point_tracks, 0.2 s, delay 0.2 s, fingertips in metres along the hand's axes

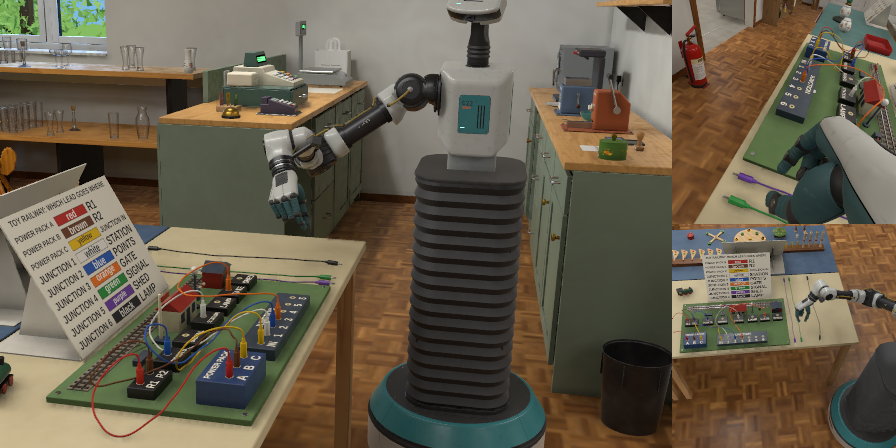R -77 -2 1954, 39 90 16, -19 25 -95, 10, tips 15 29 124, 15 64 125, 6 44 75, -10 40 66, -21 39 59. Base. Camera 1416, 2 -96 -26
0: (283.9, 177.6, 1.935)
1: (305.1, 220.8, 1.968)
2: (302.3, 223.9, 1.940)
3 thumb: (0.015, 0.029, 0.124)
4 index: (0.015, 0.064, 0.125)
5 middle: (0.006, 0.044, 0.075)
6 ring: (-0.010, 0.040, 0.066)
7 little: (-0.021, 0.039, 0.059)
base: (0.000, 0.000, 0.000)

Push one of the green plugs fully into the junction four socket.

0: (298.9, 210.7, 1.949)
1: (319.7, 253.0, 1.983)
2: (317.0, 256.6, 1.954)
3 thumb: (0.015, 0.028, 0.125)
4 index: (0.015, 0.065, 0.125)
